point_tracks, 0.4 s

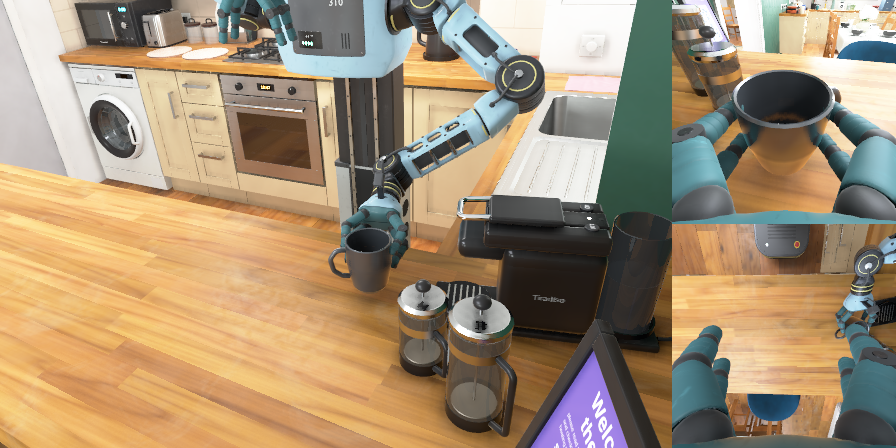R -148 -353 975, 8 85 52, 89 18 -43, 112, tips 19 -66 131, 19 66 131, -19 66 131, -19 -66 131. L 63 52 959, -26 72 -65, -95 -9 29, 74, tips 19 44 131, 19 -46 131, -19 -43 132, -19 42 131. Camera 1574, -8 -85 -51
0: (245.4, -37.3, 0.913)
1: (227.7, 33.2, 1.003)
2: (285.8, 35.0, 0.947)
3: (0.019, -0.066, 0.131)
4: (0.019, 0.066, 0.131)
5: (-0.019, 0.066, 0.131)
6: (-0.019, -0.066, 0.131)
10: (382.3, 205.9, 1.037)
11: (344.6, 248.7, 0.973)
12: (394.3, 254.0, 0.946)
13: (0.019, 0.044, 0.131)
14: (0.019, -0.046, 0.131)
15: (-0.019, -0.043, 0.132)
16: (-0.019, 0.042, 0.131)

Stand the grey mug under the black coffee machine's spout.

0: (245.5, -37.5, 0.914)
1: (227.8, 33.1, 1.004)
2: (285.9, 34.8, 0.948)
10: (396.9, 209.2, 1.030)
11: (375.8, 255.8, 0.952)
12: (419.7, 255.5, 0.943)
13: (0.019, 0.028, 0.130)
14: (0.019, -0.018, 0.128)
15: (-0.019, -0.019, 0.128)
16: (-0.019, 0.019, 0.128)
